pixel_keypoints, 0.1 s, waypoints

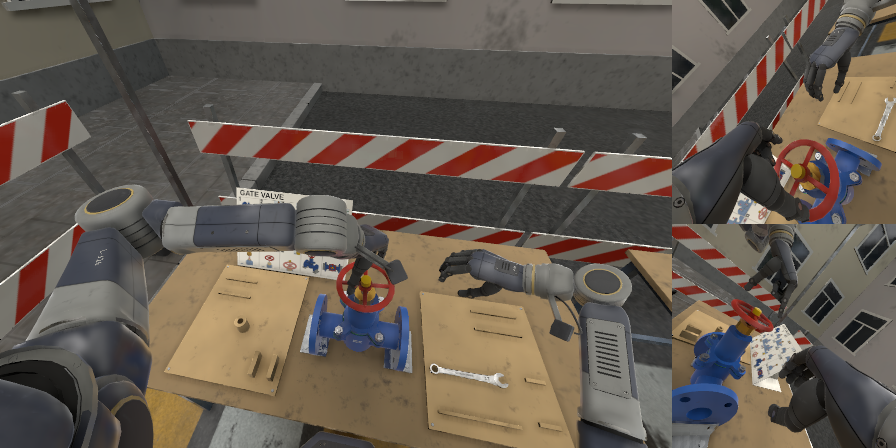R 272 139 591, -38 47 80, -76 -66 2, 40, tips 15 19 125, 21 74 125, 4 74 125, -12 75 122, -27 77 109. L 66 96 531, 0 71 70, -64 54 -54, 67, tips 16 10 124, 15 -101 125, 6 -44 75, -10 -40 67, -22 -39 60. Base. Camera 1538, 0 -71 -70

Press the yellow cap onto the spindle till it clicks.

R662563499625599499607577499t500500501i500500500m500500500l500500500 L536508502517591498542548504t499503500i500495498m500500500r500500500l499500500 B500500500
